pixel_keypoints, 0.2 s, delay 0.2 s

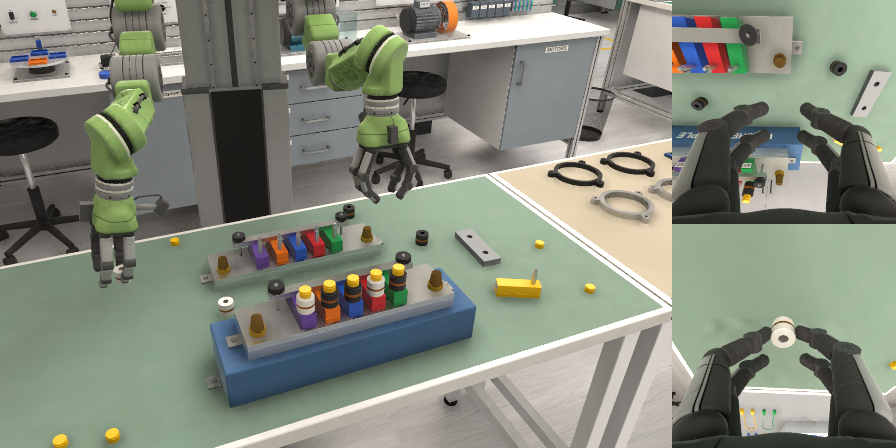R -394 83 1014, -18 89 41, 49 44 -75, 22, tips 19 -19 146, 18 19 148, -18 27 147, -18 -27 146. L 91 -63 1093, 5 91 40, 93 -18 31, 34, tips 19 25 147, 18 -25 147, -18 -25 146, -18 25 147. Base. Camera 680, 0 -85 -52

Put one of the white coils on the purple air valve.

R335447518328534511333544523t500505498i500493498m500500500r500500500 L545357500558446499534453501t500500500i500500500m500500500r500499500
